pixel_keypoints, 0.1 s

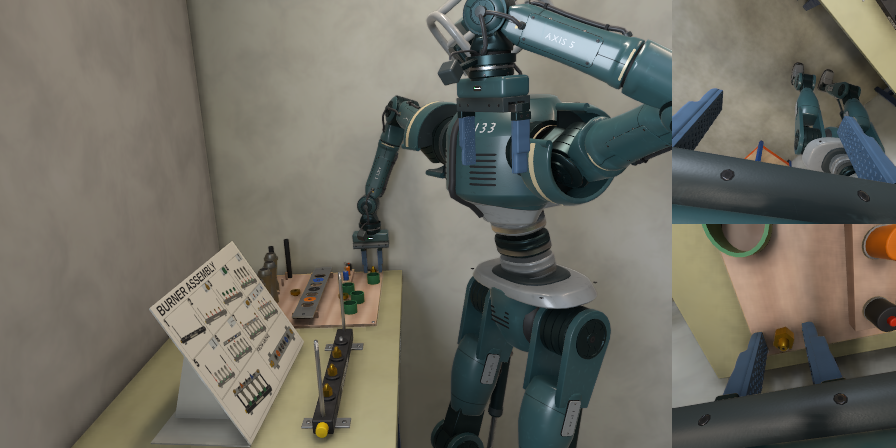R 118 141 1921, 8 97 24, -99 5 14, 35. L 232 -94 897, 8 97 23, -39 -18 90, 110. Base. Camera 615, -8 -97 -24

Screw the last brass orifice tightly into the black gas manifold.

R533510500539564501532565499 L653280500
